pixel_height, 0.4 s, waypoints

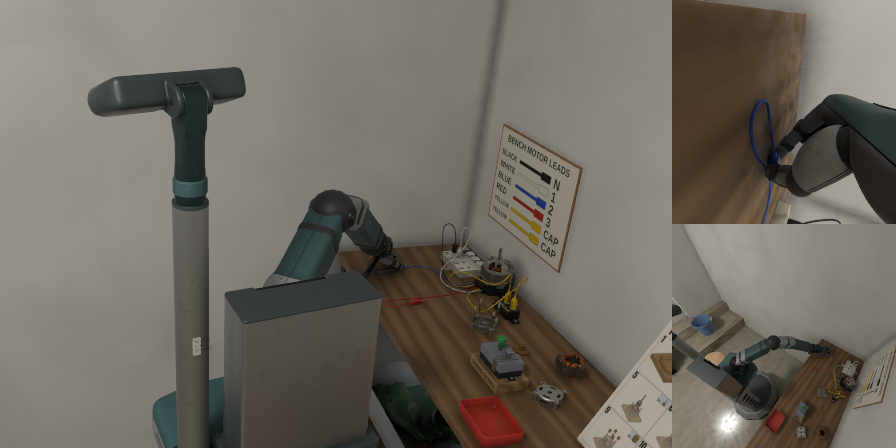R 245 930 1845, 71 64 30, -39 0 92, 0, tips 15 36 123, 17 57 124, 7 44 66. Base. Camera 943, 3 40 91, 100 -7 0

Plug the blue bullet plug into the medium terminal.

R400258036504509512500t502516494i502483493m500501497
